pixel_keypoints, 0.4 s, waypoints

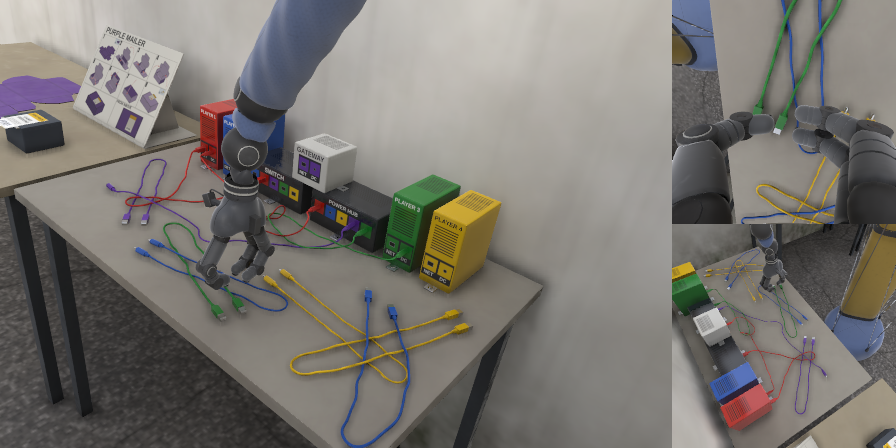R -195 106 1032, -16 88 44, 61 -26 75, 22, tips 0 -23 159, 15 22 160, -15 22 160. Base. Camera 673, 11 -86 -50

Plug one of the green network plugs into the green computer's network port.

R401524526384612519403600523i500500500m500500500 B500500500
